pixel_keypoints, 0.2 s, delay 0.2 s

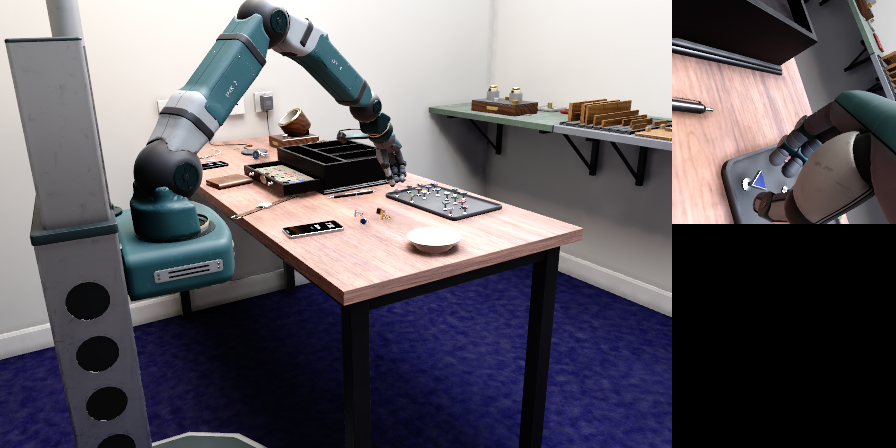R 155 -117 1509, 23 95 23, 44 -31 84, 26, tips 15 26 124, 21 67 125, 4 67 126. Base. Camera 419, -3 -95 -31

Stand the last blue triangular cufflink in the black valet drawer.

R548368501554438499562431503t500500500i500500500m500500500 B500500500
